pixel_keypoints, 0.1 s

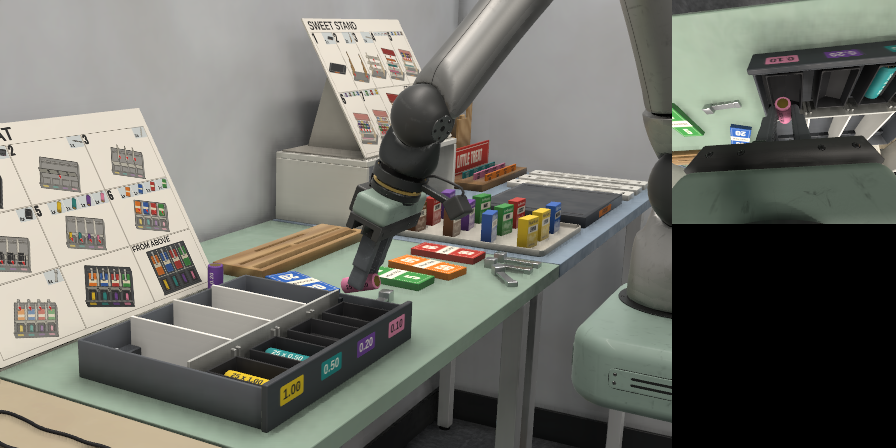R 35 67 1184, -31 88 37, -50 18 -85, 20. Base. Camera 415, 2 -97 -22

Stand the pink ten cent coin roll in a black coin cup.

R557461498527580492520585506
